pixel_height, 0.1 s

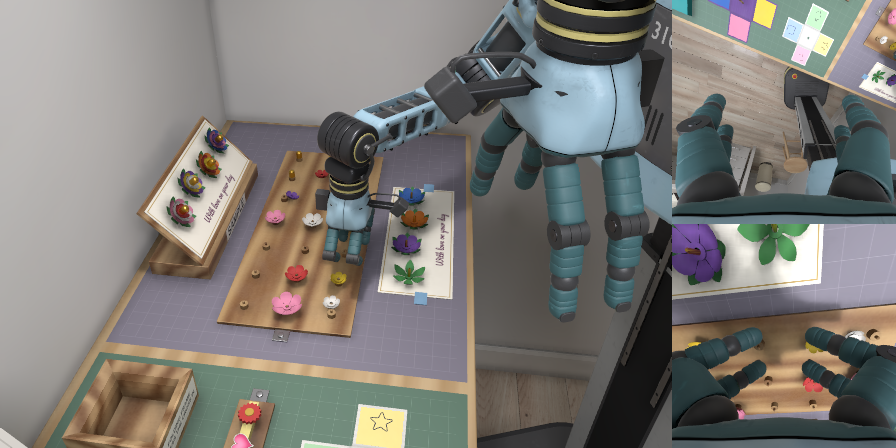R 10 684 780, 1 100 0, -25 0 -97, 36, tips 19 -26 111, 19 26 111, -19 25 111, -19 -26 111. L 137 275 338, 0 100 0, -20 0 98, 112, tips 19 66 131, 19 -66 131, -19 -66 131, -19 66 131. Base. Camera 715, -1 62 78, 100 2 0

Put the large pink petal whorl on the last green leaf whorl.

R319270033500507501501t500500500i500501500m500501500r500499500 L542228440 B500500500
